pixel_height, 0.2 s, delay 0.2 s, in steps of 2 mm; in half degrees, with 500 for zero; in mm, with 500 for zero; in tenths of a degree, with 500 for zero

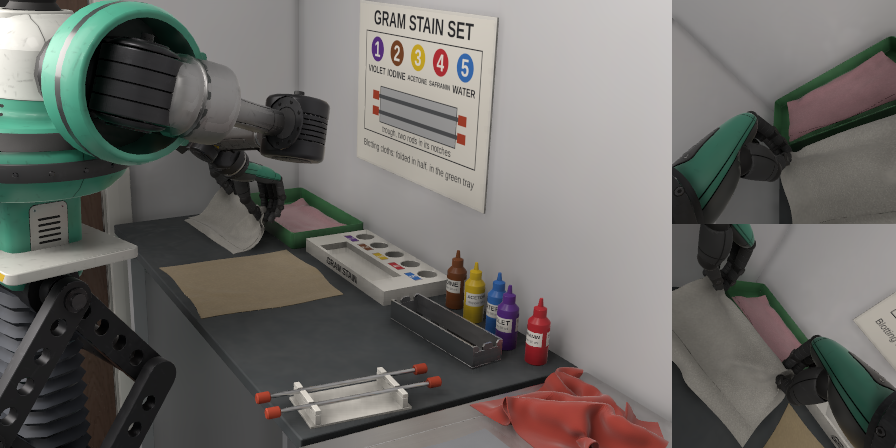R -143 512 1640, 13 99 11, 61 -16 78, 0, tips 17 48 121, 19 61 126, 4 52 123, -12 50 122, -28 53 109. L -223 507 1811, 14 99 7, -75 15 -65, 0, tips 15 -48 121, 18 -59 126, 5 -54 124, -12 -51 122, -28 -53 109. Base. Camera 1422, 0 31 95, 100 -1 0

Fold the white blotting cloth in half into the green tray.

R266205464501500499500t502523487i501477491m501495497r500500500l500500500 L237177470501500498500t504476486i501520491m500507496r500500500 B500500500
